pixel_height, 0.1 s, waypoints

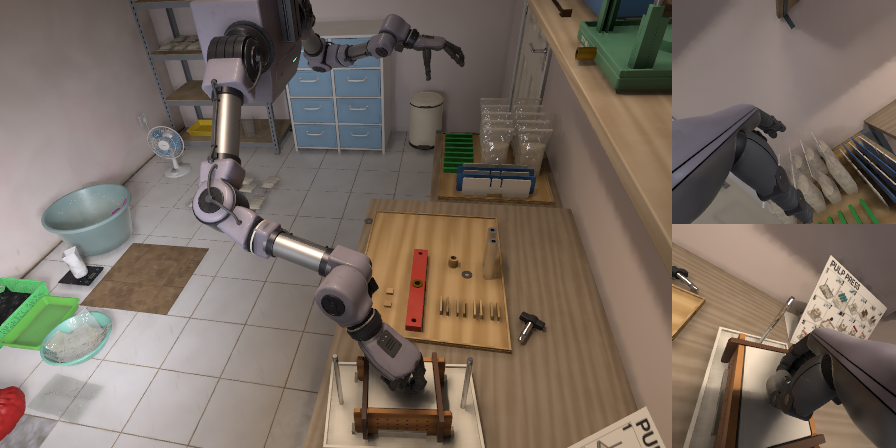R 61 754 493, 2 100 1, 83 -1 -55, 25, tips 15 28 124, 22 68 126, 5 67 125, -12 42 56, -28 40 51. L 325 525 1507, 42 91 -9, -88 43 20, 96, tips 15 12 123, 26 -105 124, 5 -106 125, -16 -106 122, -40 -102 103. Base. Camera 872, -5 61 79, 100 8 0

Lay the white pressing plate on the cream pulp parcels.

R399378112500500500487t500499500i500501500m500501500r500499500l500500500 L444069347500500501500t500500500 B500500500
